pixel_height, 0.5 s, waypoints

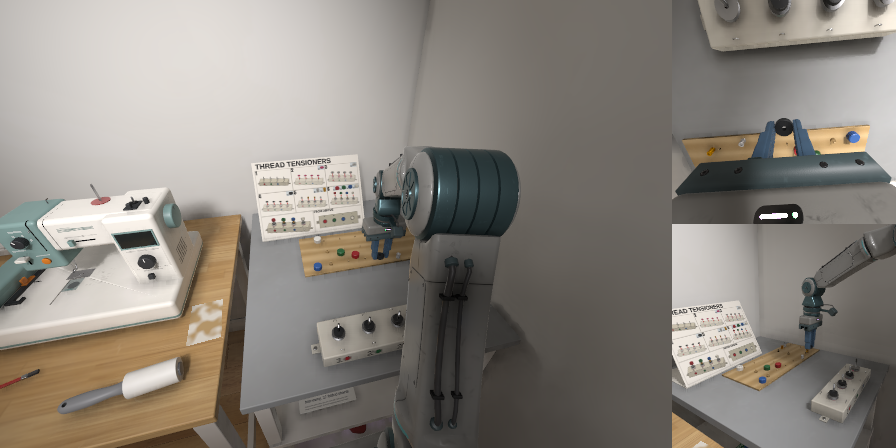R 129 503 569, -1 100 1, -97 -1 -23, 25. Base. Camera 633, 0 57 82, 100 0 0

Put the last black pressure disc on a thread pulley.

R429297116499500499475 B500500500
